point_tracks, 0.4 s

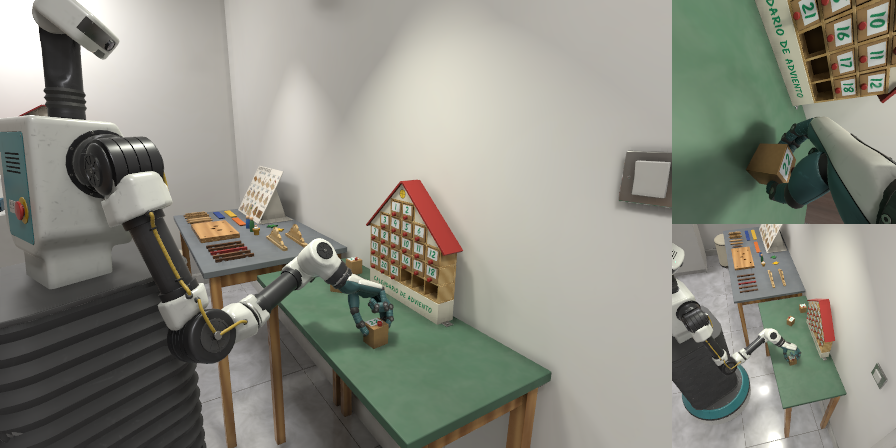R 95 249 906, 30 93 -23, 84 -15 52, 45, tips 15 17 125, 24 77 125, 7 77 126, -10 40 66, -21 39 60. Base. Camera 506, -2 -97 -24
0: (358.6, 277.9, 0.933)
1: (363.5, 329.1, 0.889)
2: (384.5, 321.4, 0.923)
3: (0.015, 0.017, 0.125)
4: (0.024, 0.077, 0.125)
5: (0.007, 0.077, 0.126)
6: (-0.010, 0.040, 0.066)
7: (-0.021, 0.039, 0.060)
base: (0.000, 0.000, 0.000)

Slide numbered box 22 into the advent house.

0: (358.6, 278.9, 0.934)
1: (366.4, 329.0, 0.895)
2: (381.8, 323.3, 0.919)
3: (0.016, 0.027, 0.123)
4: (0.023, 0.071, 0.125)
5: (0.006, 0.071, 0.124)
6: (-0.010, 0.040, 0.064)
7: (-0.021, 0.039, 0.058)
